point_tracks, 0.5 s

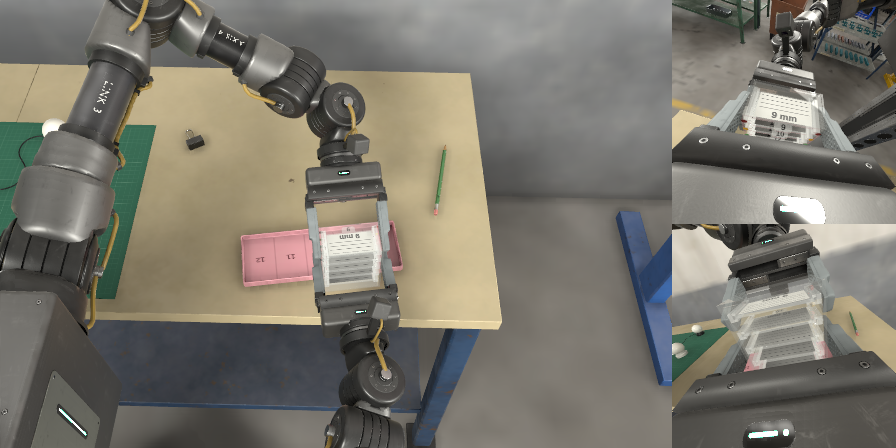R 21 50 1005, -13 -82 55, 99 -11 8, 90. L 22 34 970, 11 98 -15, -99 10 -7, 90. Camera 1009, 0 -56 -83
0: (360.7, 326.9, 0.938)
1: (313.1, 259.4, 1.001)
2: (384.2, 251.5, 1.009)
10: (340.9, 167.1, 0.989)
11: (313.0, 249.8, 0.966)
12: (386.6, 242.1, 0.974)

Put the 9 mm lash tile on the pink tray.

0: (360.5, 327.1, 0.937)
1: (316.1, 259.1, 1.000)
2: (380.9, 252.0, 1.008)
10: (340.8, 167.5, 0.989)
11: (306.0, 250.8, 0.966)
12: (393.1, 241.9, 0.975)
